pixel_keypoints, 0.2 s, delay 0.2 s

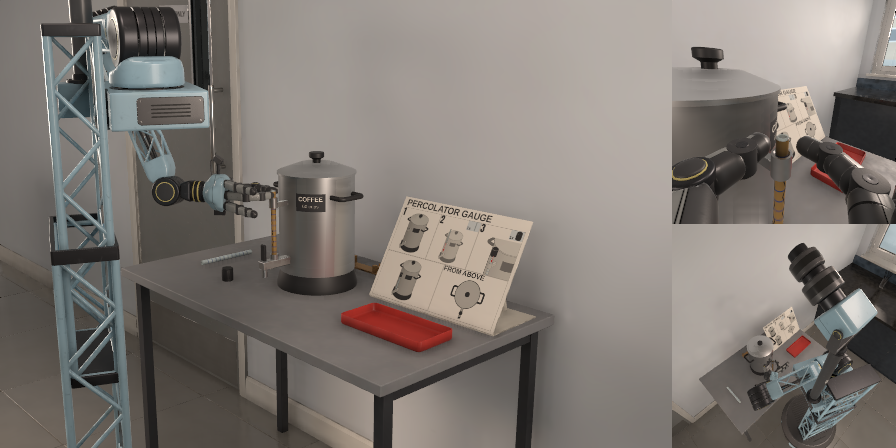R -189 -84 2263, 99 3 -12, -13 24 -96, 26, tips 0 -26 176, 30 125 156, 0 23 178, -30 125 157. Base. Camera 1519, 0 -97 -24

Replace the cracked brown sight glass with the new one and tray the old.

R391451499434451496431454503t500509498i500495504m500486496r500498502 B500500500
